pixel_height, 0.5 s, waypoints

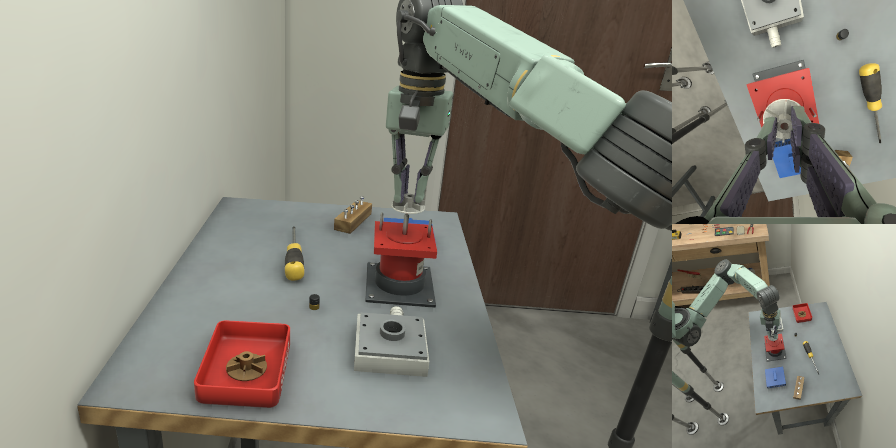R 126 301 769, 0 100 0, -94 0 33, 15. Base. Camera 473, 2 43 90, 100 -4 0

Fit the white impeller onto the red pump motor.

R409187173500500500485 B502499500
